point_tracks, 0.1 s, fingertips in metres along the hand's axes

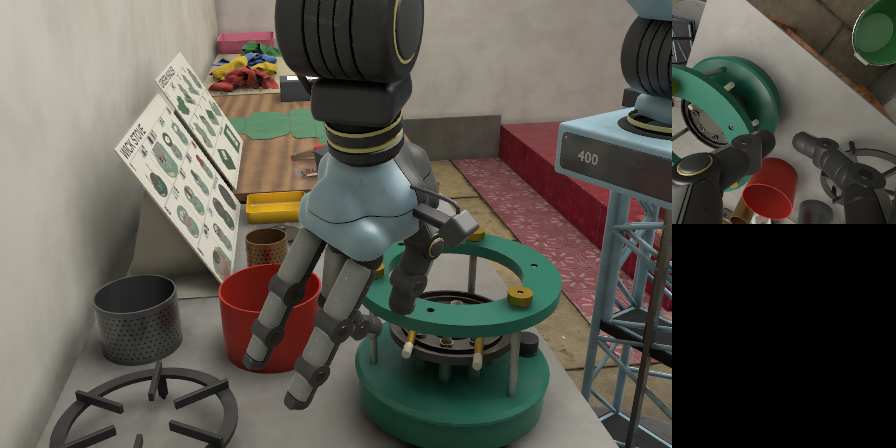R 46 79 617, 13 79 60, -76 47 -46, 16, tips 0 -21 176, 30 124 157, 0 19 178, -30 125 157. Base. Camera 540, -3 -92 -39
0: (372.1, 203.4, 0.545)
1: (397.9, 296.5, 0.625)
2: (369.9, 316.9, 0.609)
3 thumb: (0.000, -0.021, 0.176)
4 index: (0.030, 0.124, 0.157)
5 middle: (0.000, 0.019, 0.178)
6 ring: (-0.030, 0.125, 0.157)
base: (0.000, 0.000, 0.000)

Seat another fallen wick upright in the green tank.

0: (371.5, 224.5, 0.541)
1: (402.9, 307.9, 0.626)
2: (369.9, 325.3, 0.617)
3 thumb: (0.000, -0.020, 0.176)
4 index: (0.030, 0.125, 0.157)
6 ring: (-0.030, 0.124, 0.157)
